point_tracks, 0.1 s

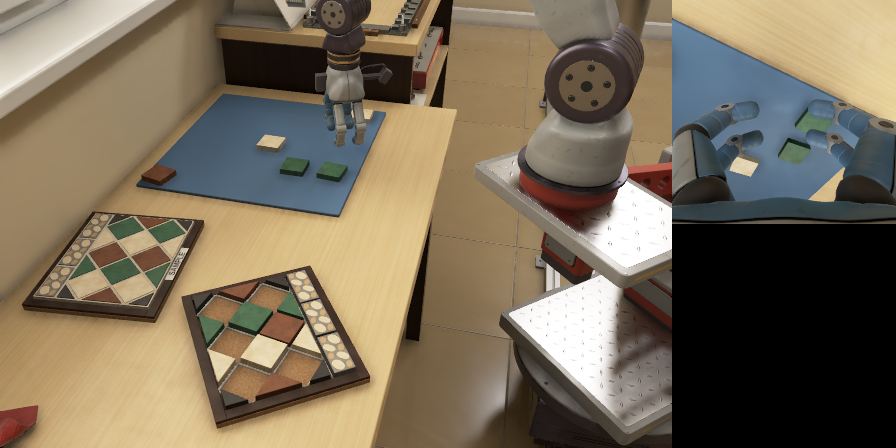R 15 -170 1273, 1 81 58, 19 57 -80, 48, tips 18 -32 131, 18 32 131, -18 32 130, -18 -32 131. Base. Camera 670, 0 -81 -59
0: (342.8, 78.6, 1.203)
1: (339.4, 128.5, 1.300)
2: (346.5, 144.6, 1.246)
3: (0.018, -0.032, 0.131)
4: (0.018, 0.032, 0.131)
5: (-0.018, 0.032, 0.130)
6: (-0.018, -0.032, 0.131)
base: (0.000, 0.000, 0.000)

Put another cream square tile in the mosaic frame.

0: (348.1, 67.9, 1.244)
1: (346.0, 117.0, 1.341)
2: (349.9, 132.3, 1.286)
3: (0.018, -0.031, 0.131)
6: (-0.018, -0.031, 0.131)
